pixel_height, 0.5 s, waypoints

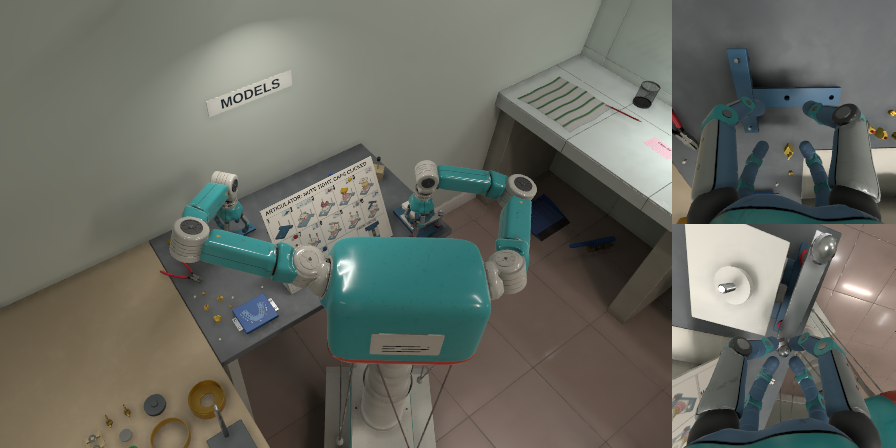R 296 1376 1175, 1 100 -1, 9 -1 -100, 21, tips 0 -17 123, 17 0 123, 0 17 123, -17 0 123. L -323 1402 1157, 0 100 0, 19 0 98, 58, tips 0 36 123, 36 0 123, 0 -36 123, -36 0 123. Base. Camera 1474, 1 77 64, 100 -2 0

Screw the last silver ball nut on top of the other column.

R417221090499374500499t500500500i500500500m500500500r500500500 L232227071500500500501t500501500i500500500m500500500r500500500 B500500500
